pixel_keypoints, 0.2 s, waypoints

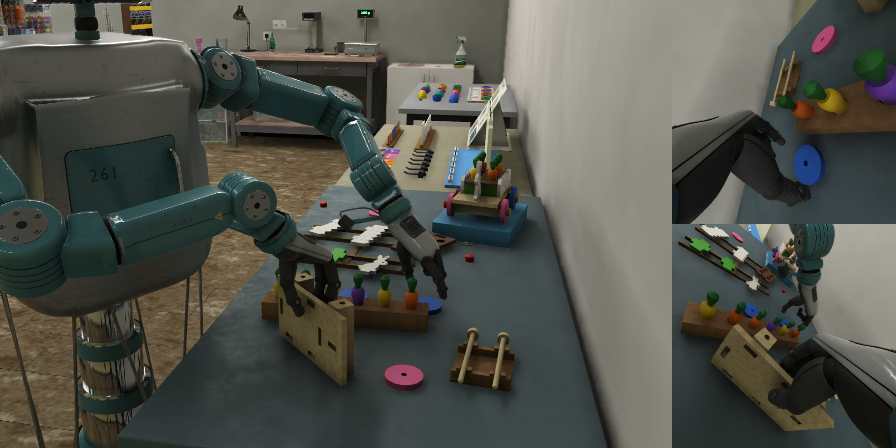R -44 128 1045, 2 95 30, 82 -19 55, 17, tips 15 31 124, 24 63 125, 6 63 125. L 168 114 1241, 24 84 48, -61 -25 75, 46, tips 15 -5 125, 15 -89 126, 6 -44 74. Base. Camera 1403, 0 -95 -32

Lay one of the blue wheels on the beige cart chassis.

R469511501t500501500i500500500m500500500 L577529506575599508602618505t500502500i500498500m500500500 B500500499
